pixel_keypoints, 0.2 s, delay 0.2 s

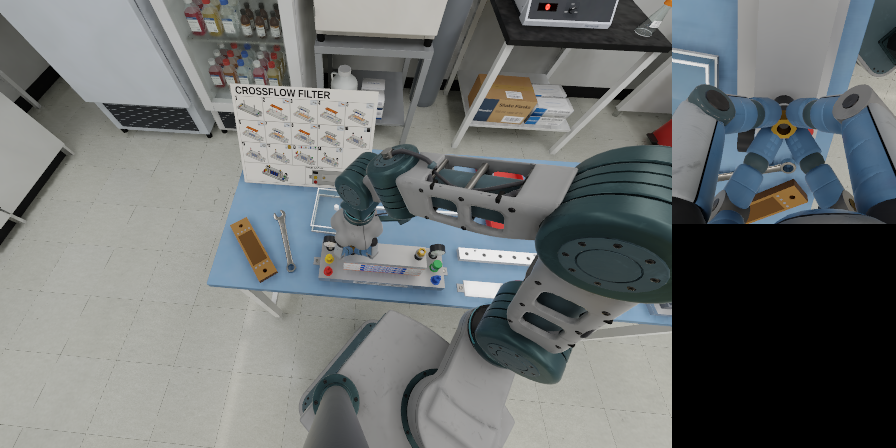R 43 53 653, -1 46 89, -68 65 -34, 13, tips 0 -16 156, 16 0 156, 0 15 156, -15 0 156. Base. Head 43 62. Camera 742, 0 -46 -89

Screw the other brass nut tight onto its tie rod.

R520496498520532489513530508t500514493i478500487m500478487r522500486 B500500500
